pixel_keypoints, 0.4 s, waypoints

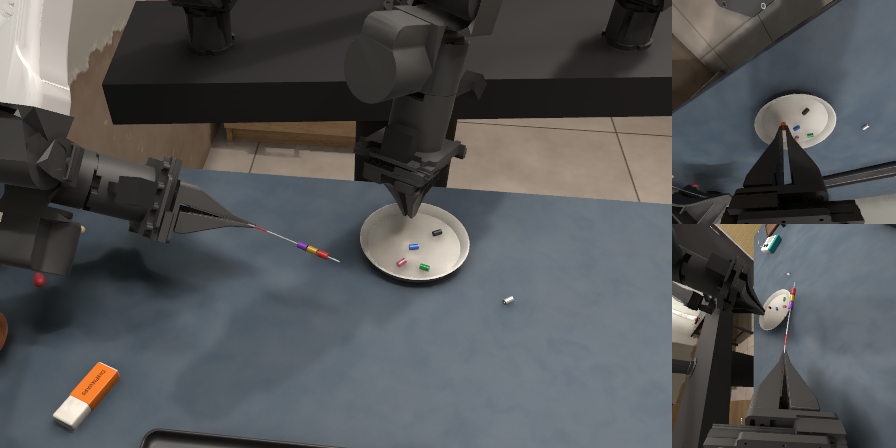R -92 -1 651, 85 23 48, -27 96 3, 0. L 83 -19 719, -16 87 47, 86 36 -36, 5. Camera 525, 1 -72 -70

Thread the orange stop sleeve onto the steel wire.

R287451500 L582331485571501464553497451
